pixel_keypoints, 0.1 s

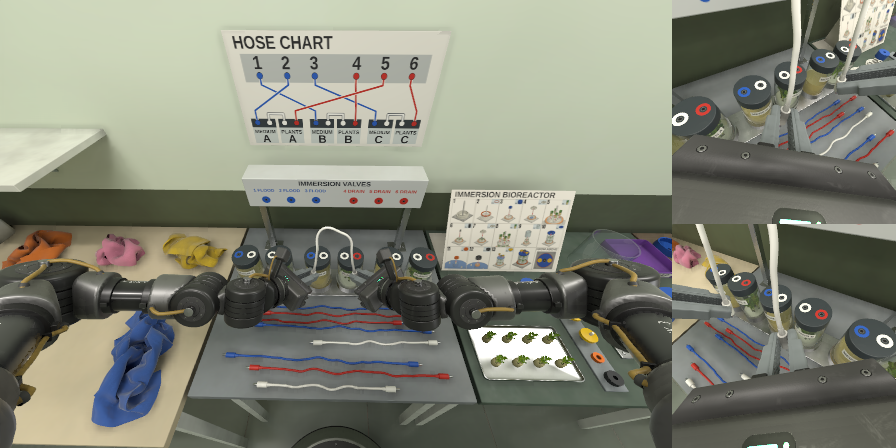R 55 134 647, -49 -8 87, 76 -52 39, 12. L -65 133 649, 51 -7 86, 74 54 -40, 12. Base. Head 0 45. Camera 782, 0 -71 -70

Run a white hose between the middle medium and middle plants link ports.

R547577554514554544520548536 L445577556479554545473549537 B500500500
